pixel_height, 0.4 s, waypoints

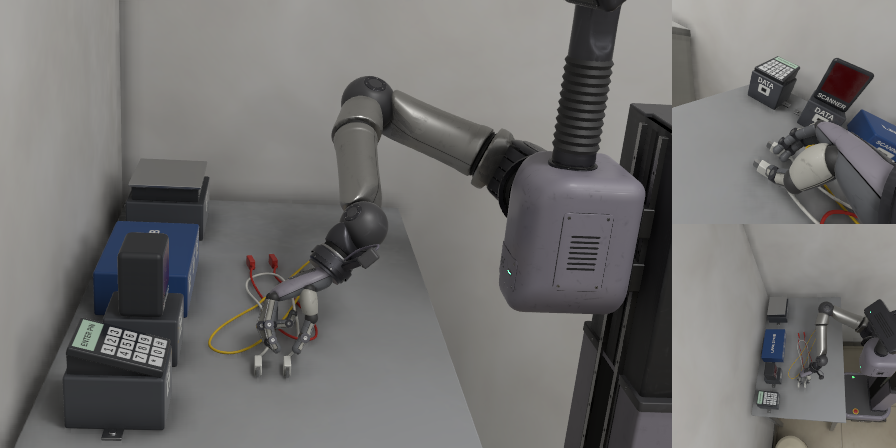R -28 612 1143, -1 88 -47, -100 -6 -8, 15, tips 13 27 103, 20 54 105, 5 54 105, -9 34 55. Base. Camera 649, 2 35 94, 100 -6 0

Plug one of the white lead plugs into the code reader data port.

R287361014500501500504t500497501i500501501m500501501r500499500 B500500500
